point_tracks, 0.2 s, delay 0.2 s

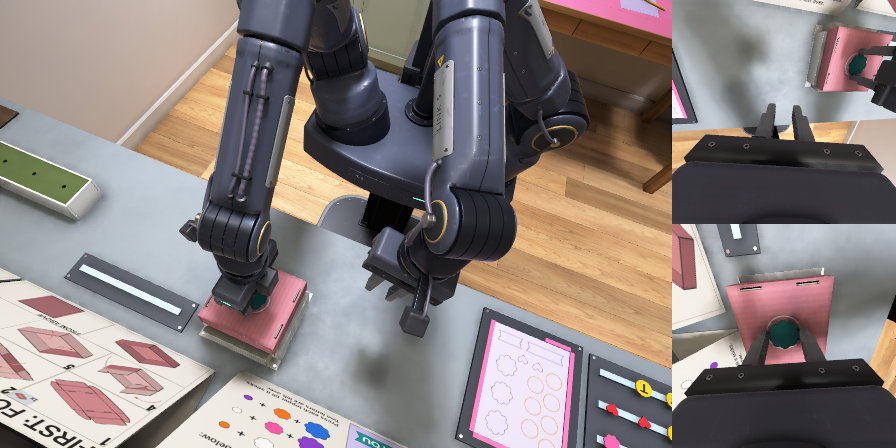R -140 120 662, -8 51 86, 39 -78 50, 45. L 70 95 583, -28 42 86, -88 -48 -5, 24. Base. Camera 745, 9 -51 -86
0: (244.0, 264.3, 0.559)
1: (242.7, 310.8, 0.646)
2: (261.4, 277.7, 0.678)
10: (419.1, 259.4, 0.480)
11: (368.8, 279.8, 0.582)
12: (394.3, 293.5, 0.584)
base: (0.000, 0.000, 0.000)

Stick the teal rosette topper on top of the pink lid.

0: (244.0, 264.2, 0.559)
1: (240.3, 314.9, 0.642)
2: (263.5, 274.0, 0.682)
10: (419.1, 259.6, 0.479)
11: (368.8, 280.0, 0.582)
12: (394.3, 293.6, 0.584)
